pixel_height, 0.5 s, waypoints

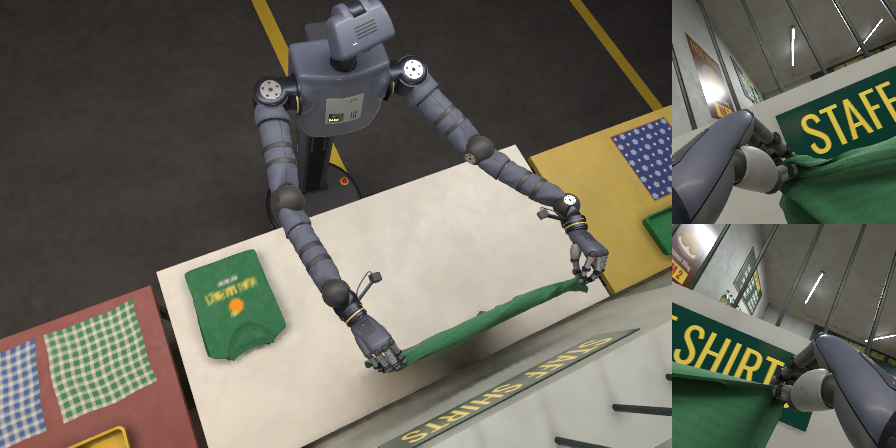R 268 1043 47, 62 50 -60, 20 -85 -49, 0, tips 15 41 125, 22 51 126, 4 50 124, -12 46 122, -28 49 109. L 811 1074 270, -1 50 -87, -21 85 49, 0, tips 16 -36 125, 22 -51 126, 2 -49 126, -13 -47 122, -27 -49 109. Base. Camera 1584, 10 93 35, 99 -11 0

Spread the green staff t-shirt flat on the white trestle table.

R398360541t504537480i496477489m501492496l500501500 L581278511t504463481i496522489m503512494r500500500l500500500 B500500500
